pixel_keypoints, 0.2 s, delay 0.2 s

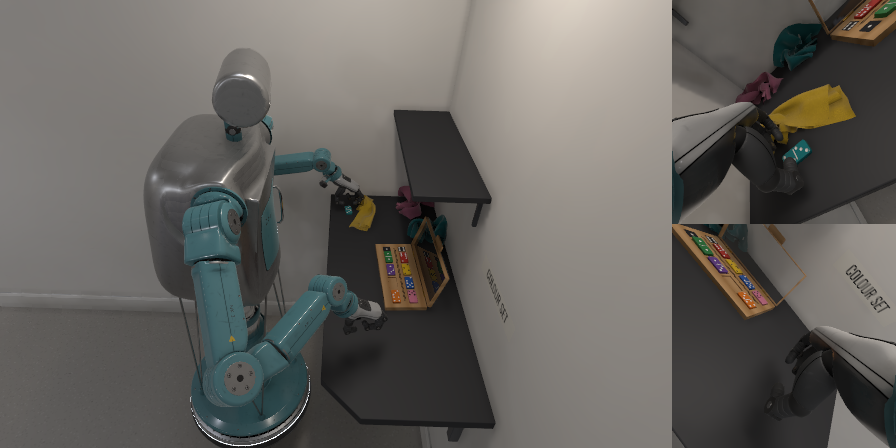R 74 282 1087, -3 79 61, 97 -12 20, 23, tips 16 21 106, 16 73 108, 6 44 74. L 49 -73 1615, -3 79 61, -99 4 -9, 19, tips 17 -23 107, 17 -71 108, 7 -43 74. Base. Camera 961, 3 -79 -61

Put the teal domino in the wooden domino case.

R530612500518660499535656501t500500500i500500500m500500500 L513433503505472503517471503t500500500i500500500m500500500
